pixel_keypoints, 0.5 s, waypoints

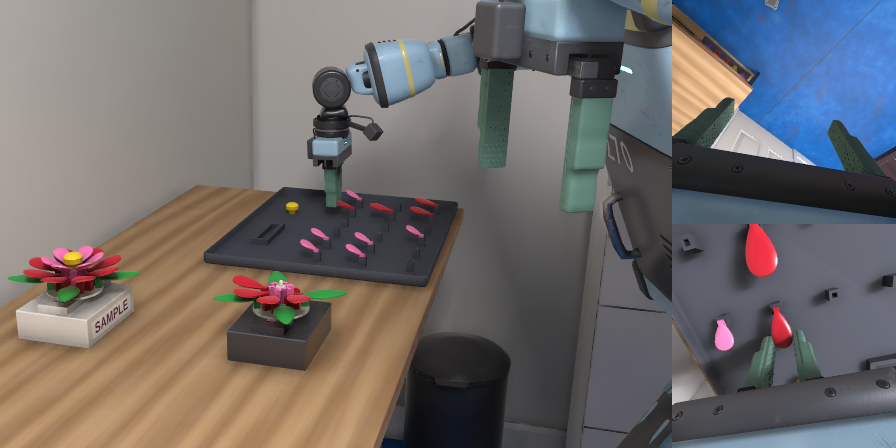R -4 -48 1556, 2 96 29, -25 29 -93, 23. L 136 -38 577, -3 95 30, 27 30 -91, 110. Base. Camera 470, 2 -95 -31

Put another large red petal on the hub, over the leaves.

R495354497500444495495452498 L711154500
